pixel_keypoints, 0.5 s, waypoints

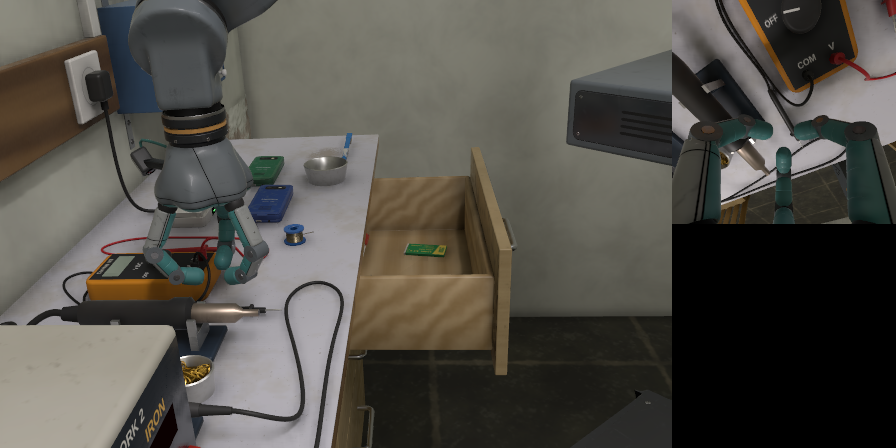R -123 55 702, 6 92 39, 91 -22 35, 27, tips 0 -22 133, 18 10 133, -19 10 133. Camera 552, -7 -92 -39

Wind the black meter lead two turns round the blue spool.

R369483524361646523408629522t500501500i501500500m500500500
